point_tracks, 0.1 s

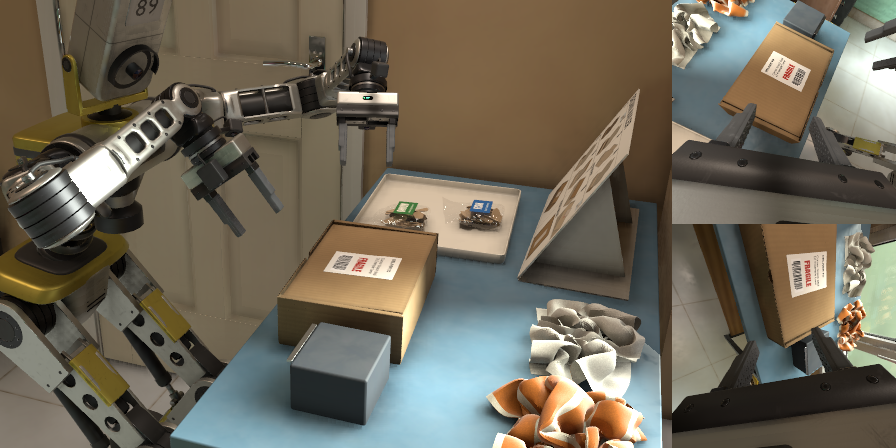R -125 -12 1297, 57 80 18, 79 -47 -40, 70. L 54 -117 1456, -4 94 -34, -100 -3 3, 70. Base. Camera 717, 1 -91 -42
0: (209.8, 153.4, 1.275)
1: (234.5, 228.8, 1.315)
2: (277.1, 201.8, 1.279)
10: (366.8, 96.9, 1.497)
11: (339.8, 156.4, 1.458)
12: (390.9, 157.7, 1.455)
base: (0.000, 0.000, 0.000)

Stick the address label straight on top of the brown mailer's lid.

0: (189.9, 144.5, 1.230)
1: (220.8, 221.9, 1.266)
2: (262.1, 190.6, 1.229)
10: (366.7, 96.7, 1.497)
11: (339.7, 156.2, 1.457)
12: (390.8, 157.6, 1.455)
